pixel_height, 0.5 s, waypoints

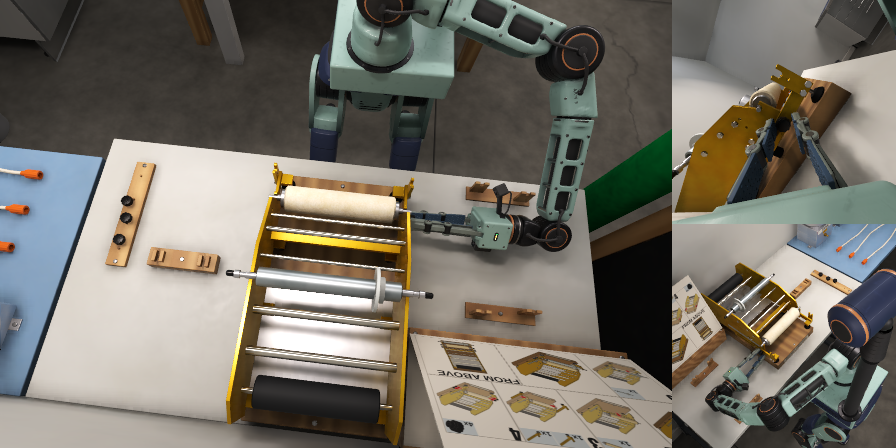R 186 795 284, -100 0 9, 6 74 67, 29. Base. Camera 871, 1 94 33, 100 -1 0

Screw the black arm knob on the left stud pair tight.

R416220076635500487500 B500500500
